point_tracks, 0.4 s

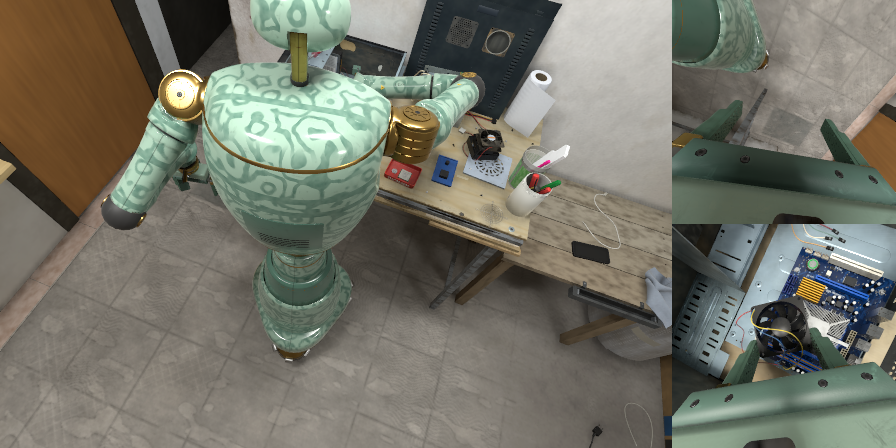R 37 -396 1308, -21 1 98, 95 -24 21, 69. L -469 -120 1286, -6 49 87, -99 -16 2, 110. Base. Camera 1934, 8 -48 -87
0: (354.6, 97.1, 1.191)
1: (333.4, 111.1, 1.299)
2: (357.5, 106.7, 1.318)
10: (187.9, 166.0, 1.182)
11: (178.9, 184.8, 1.287)
12: (216.3, 191.0, 1.285)
base: (0.000, 0.000, 0.000)

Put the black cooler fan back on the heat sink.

0: (353.4, 99.5, 1.191)
1: (342.7, 107.1, 1.313)
2: (364.9, 111.8, 1.309)
10: (187.8, 166.0, 1.182)
11: (178.9, 184.8, 1.287)
12: (216.2, 190.9, 1.285)
